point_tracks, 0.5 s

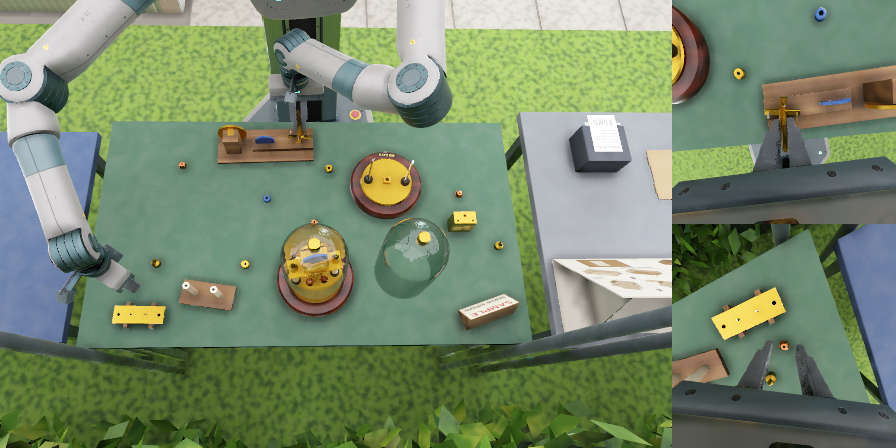R -504 137 1154, -3 34 94, -84 -52 16, 40. L -98 -266 1287, -2 46 89, -100 4 -4, 11. Base. Camera 1189, 3 -34 -94
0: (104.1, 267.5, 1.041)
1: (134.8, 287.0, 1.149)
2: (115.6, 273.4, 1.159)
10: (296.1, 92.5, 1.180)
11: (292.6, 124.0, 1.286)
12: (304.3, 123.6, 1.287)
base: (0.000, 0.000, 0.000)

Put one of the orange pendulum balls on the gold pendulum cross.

0: (104.1, 267.5, 1.041)
1: (134.8, 286.9, 1.149)
2: (115.6, 273.3, 1.158)
10: (317.4, 87.7, 1.092)
11: (316.8, 116.9, 1.205)
12: (324.8, 117.5, 1.204)
